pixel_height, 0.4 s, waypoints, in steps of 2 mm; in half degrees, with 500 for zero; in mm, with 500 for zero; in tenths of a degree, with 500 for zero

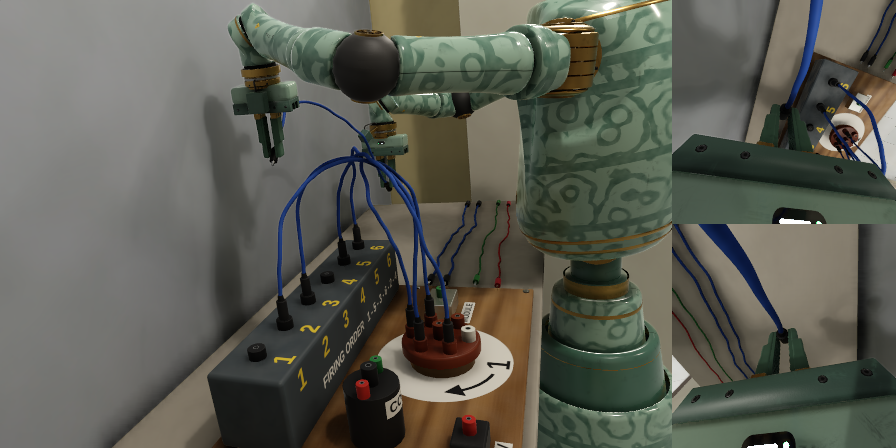R 95 300 1316, -3 100 -3, -91 -2 41, 13. L -136 129 963, -3 100 9, 96 5 -28, 13. Base. Camera 1266, -4 29 96, 99 14 0

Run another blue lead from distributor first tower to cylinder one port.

R387182483500500500487 L273150568499500500487 B483535520
